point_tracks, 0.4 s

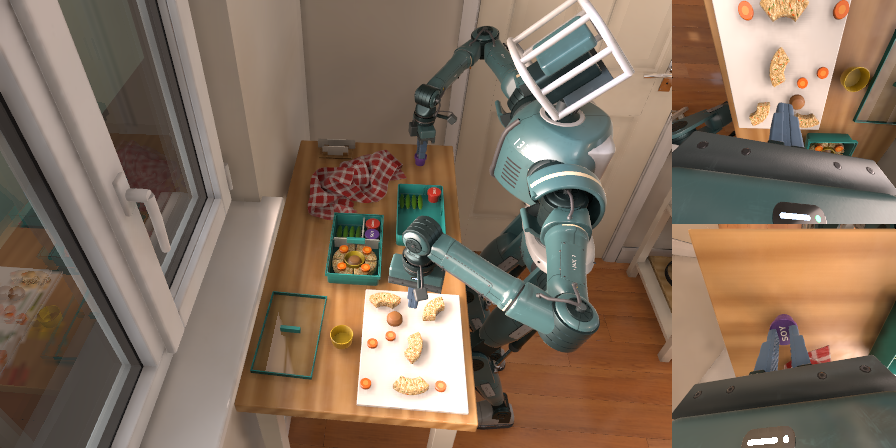R 277 -233 1742, 2 71 70, 13 69 -71, 16. L 171 171 1178, 2 71 70, -96 -19 22, 0. Base. Camera 1099, -3 -72 -70
0: (423.5, 120.4, 1.658)
1: (418.7, 148.3, 1.755)
2: (421.3, 154.9, 1.730)
10: (417.3, 264.7, 1.094)
11: (407.9, 299.5, 1.181)
12: (416.9, 301.5, 1.176)
base: (0.000, 0.000, 0.000)

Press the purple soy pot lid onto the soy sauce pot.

0: (423.2, 119.1, 1.656)
1: (417.6, 144.3, 1.764)
2: (422.6, 156.8, 1.715)
10: (416.3, 264.0, 1.095)
11: (407.0, 298.8, 1.181)
12: (416.2, 300.9, 1.177)
